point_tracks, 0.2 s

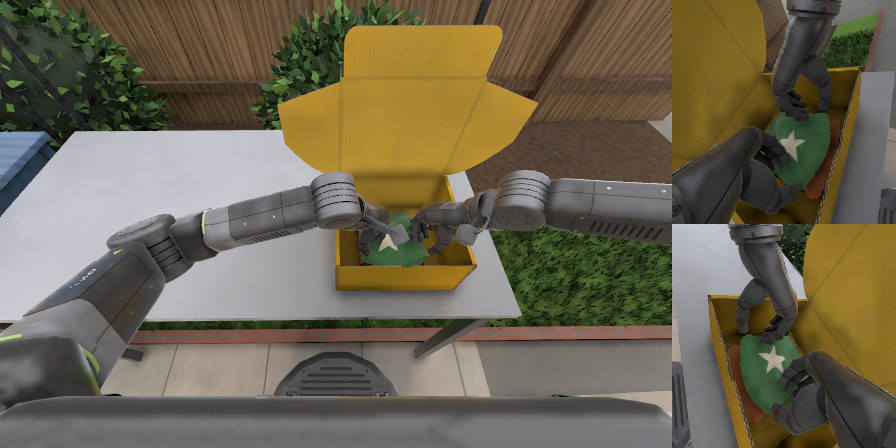R 199 47 592, -2 69 72, -62 -58 53, 23, tips 15 30 124, 21 69 125, 4 68 125, -12 65 121, -27 67 109. L 79 46 593, 2 69 72, -61 58 -54, 28, tips 15 -25 124, 21 -68 125, 4 -68 125, -12 -69 122, -28 -71 109. Base. Head 0 54. Camera 631, 0 -57 -82
0: (441.2, 203.8, 0.506)
1: (432.4, 250.1, 0.581)
2: (416.8, 238.1, 0.604)
3: (0.015, 0.030, 0.124)
4: (0.021, 0.069, 0.125)
5: (0.004, 0.068, 0.125)
6: (-0.012, 0.065, 0.121)
7: (-0.027, 0.067, 0.109)
10: (375.3, 203.7, 0.506)
11: (364.7, 250.7, 0.580)
12: (376.3, 237.1, 0.606)
13: (0.015, -0.025, 0.124)
14: (0.021, -0.068, 0.125)
15: (0.004, -0.068, 0.125)
16: (-0.012, -0.069, 0.122)
17: (-0.028, -0.071, 0.109)
base: (0.000, 0.000, 0.000)
head: (0.001, 0.949)

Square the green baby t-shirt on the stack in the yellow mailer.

0: (446.7, 196.7, 0.491)
1: (436.1, 245.0, 0.567)
2: (418.7, 231.1, 0.591)
3: (0.015, 0.025, 0.124)
4: (0.021, 0.068, 0.126)
5: (0.004, 0.068, 0.126)
6: (-0.012, 0.069, 0.121)
7: (-0.027, 0.071, 0.109)
10: (374.4, 196.7, 0.491)
11: (364.6, 245.3, 0.566)
12: (376.4, 231.3, 0.591)
14: (0.021, -0.069, 0.125)
15: (0.004, -0.069, 0.125)
head: (0.002, 0.948)
